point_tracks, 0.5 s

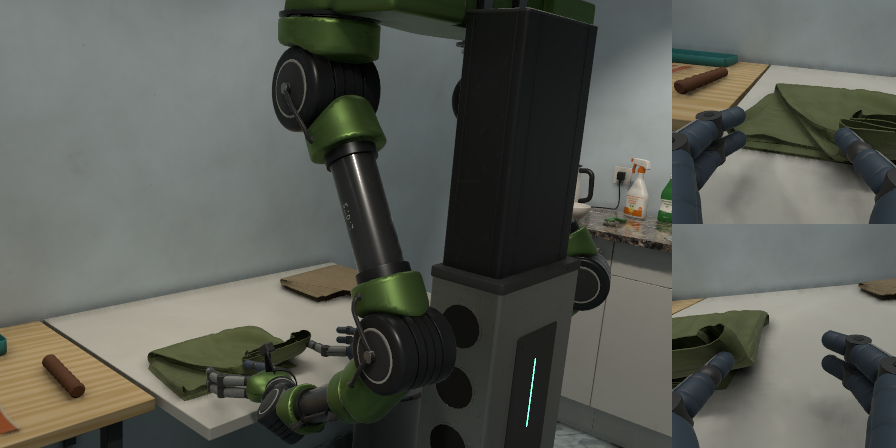R -14 258 1505, -72 -9 69, 69 -10 71, 75, tips 0 -52 145, 12 40 147, -12 40 147. L -206 287 1305, -76 -8 64, 65 -10 75, 76, tips 0 53 145, 12 -41 147, -12 -40 147. Base. Camera 605, 6 -98 -20
0: (369.3, 350.5, 1.422)
1: (313.4, 343.5, 1.471)
2: (343.3, 333.8, 1.539)
3: (0.000, -0.052, 0.145)
4: (0.012, 0.040, 0.147)
5: (-0.012, 0.040, 0.147)
10: (271.8, 386.0, 1.227)
11: (247.0, 364.7, 1.341)
12: (208.9, 378.0, 1.268)
13: (0.000, 0.053, 0.145)
14: (0.012, -0.041, 0.147)
15: (-0.012, -0.040, 0.147)
base: (0.000, 0.000, 0.000)

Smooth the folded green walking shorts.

0: (364.4, 316.0, 1.447)
1: (313.1, 323.0, 1.502)
2: (338.1, 315.8, 1.560)
3: (0.000, -0.039, 0.145)
4: (0.012, 0.041, 0.147)
5: (-0.012, 0.041, 0.147)
10: (250.3, 350.2, 1.224)
11: (220.3, 349.1, 1.326)
12: (189.2, 359.1, 1.260)
13: (0.000, 0.039, 0.145)
15: (-0.012, -0.041, 0.147)
